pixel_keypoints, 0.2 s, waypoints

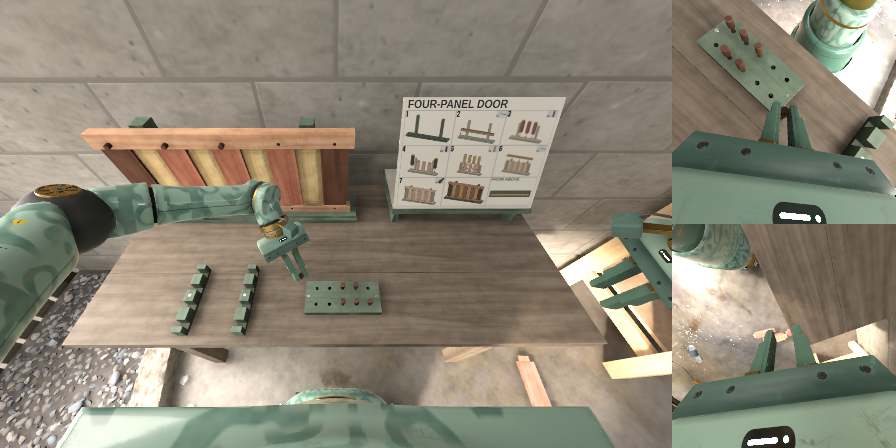R 437 110 369, 0 62 78, 19 -77 61, 24. L -91 126 580, 37 88 29, -84 45 -29, 11. Base. Head 0 51. Camera 605, 0 -62 -78

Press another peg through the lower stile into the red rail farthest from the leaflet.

R858543499 L432500512447561541454556533 E499499
